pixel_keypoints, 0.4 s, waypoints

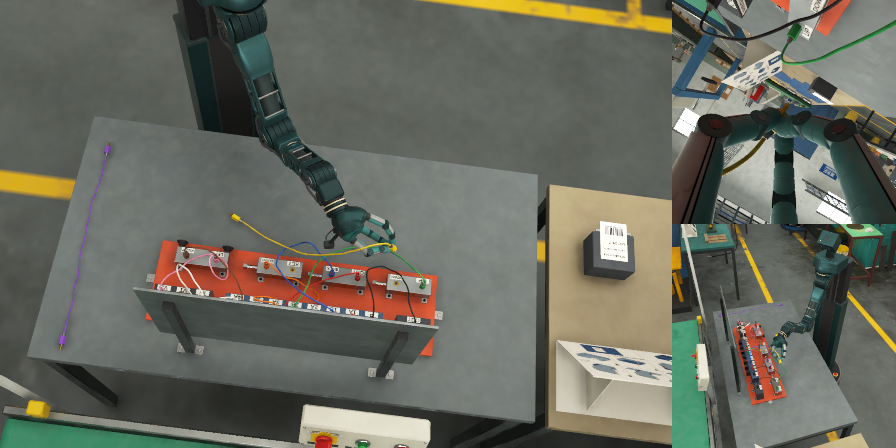R 131 52 1879, 82 48 31, 32 -83 45, 0, tips 0 -11 151, 0 0 145, -11 6 152. Base. Camera 1927, 6 -38 -92

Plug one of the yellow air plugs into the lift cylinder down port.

R528526505553575515555558523t500522486i484491486m528481476 B500500500
